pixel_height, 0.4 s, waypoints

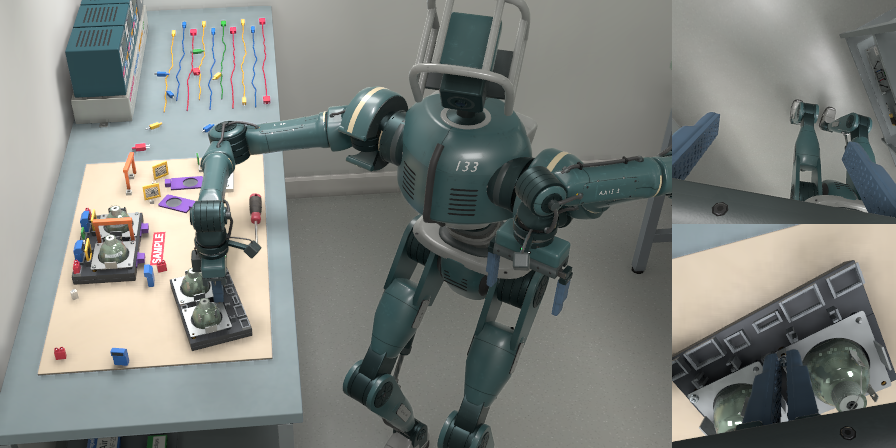R -257 1277 1403, 0 100 1, 9 1 -100, 7. L 308 1015 1116, 0 100 0, -80 0 60, 110. Base. Camera 1339, 0 61 79, 100 1 0

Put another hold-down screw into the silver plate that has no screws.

R218294058500500500499 L523291324 B500500500
